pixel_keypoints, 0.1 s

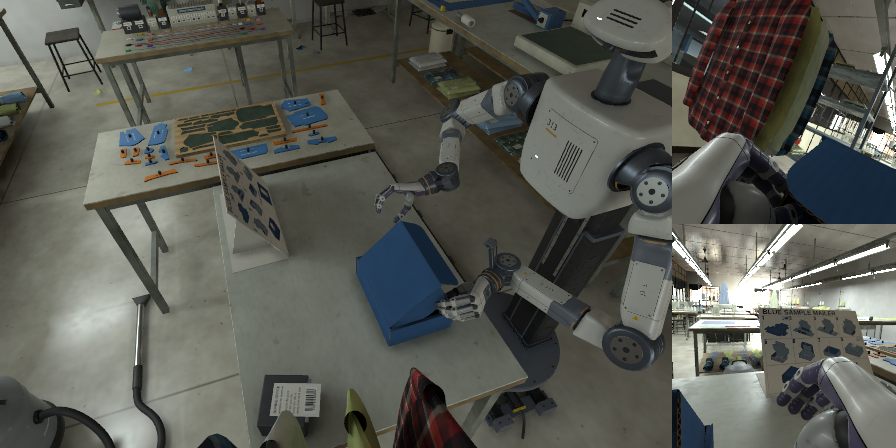R 163 -31 1233, -50 86 12, -86 -50 -8, 46, tips 15 16 124, 21 77 125, 4 78 125, -12 78 122, -27 81 109. L 273 206 1025, -94 28 20, 8 -38 92, 0, tips 16 -39 124, 21 -57 127, 4 -50 124, -12 -48 121, -28 -49 109. Base. Camera 1799, -4 -70 -71

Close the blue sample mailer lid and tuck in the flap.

R563427484558486498537473492t500495500i500504500m500504500r500503500l500503501 L649600501602614502603620502t495487495i499515494m500501499l500499500
